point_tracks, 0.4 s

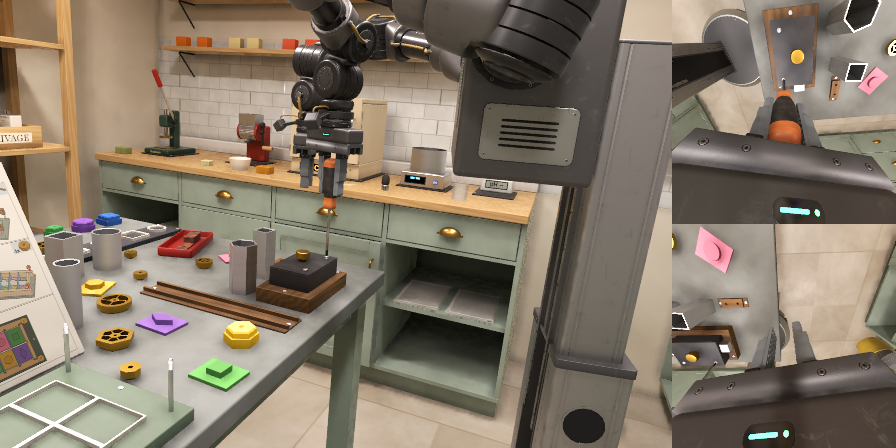R -74 -105 1251, -7 97 24, 21 -22 95, 24. L -10 -72 1006, -7 97 24, -73 -21 65, 29. Base. Camera 388, 7 -97 -24
0: (308.2, 132.2, 1.222)
1: (303.0, 182.2, 1.230)
2: (307.8, 179.7, 1.272)
10: (334.2, 126.4, 0.977)
11: (321.3, 185.1, 1.021)
12: (339.0, 189.3, 0.990)
base: (0.000, 0.000, 0.000)

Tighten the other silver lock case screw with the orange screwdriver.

0: (308.1, 132.2, 1.223)
1: (302.9, 182.2, 1.231)
2: (307.7, 179.7, 1.273)
10: (333.4, 128.5, 0.977)
11: (330.4, 188.4, 1.016)
12: (328.8, 190.1, 0.997)
